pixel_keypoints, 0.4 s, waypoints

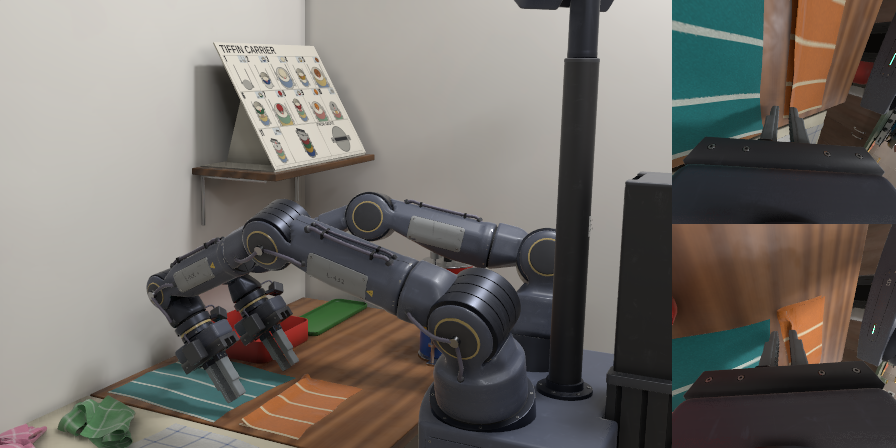R -95 273 1715, 54 83 -15, 69 -53 -48, 14. L -183 302 1550, 53 83 -15, 69 -53 -49, 14. Base. Camera 625, 1 -98 -18

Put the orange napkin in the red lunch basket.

R418610498442694500453683500 L362646499399728500387739501 B500500500
